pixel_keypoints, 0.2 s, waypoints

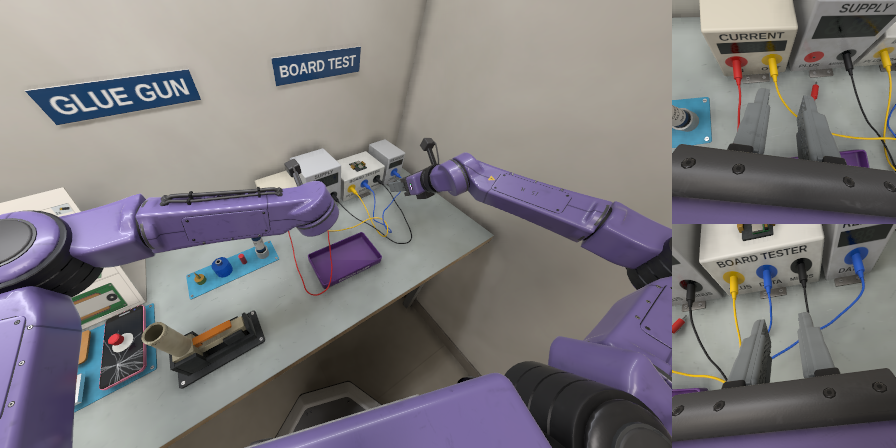R 189 -119 684, -39 -5 92, 85 -39 34, 30. L -78 -38 581, -18 -6 98, 97 -19 16, 30. Base. Head -13 48. Camera 1333, 0 -67 -74

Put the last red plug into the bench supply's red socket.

R547461475520463490536458482 L413466399434465421413470420 B500500500
